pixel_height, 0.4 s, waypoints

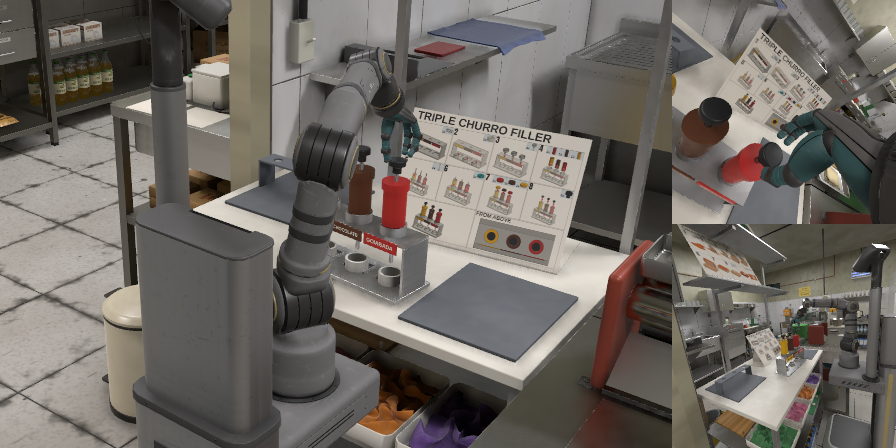R 141 597 1666, -1 100 0, 73 0 68, 44, tips 13 11 104, 20 67 105, 5 67 105. Base. Camera 890, 1 41 91, 100 -3 0

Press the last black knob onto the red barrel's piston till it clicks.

R386134349499501499501t500500500i500500500m500500500 B500500500
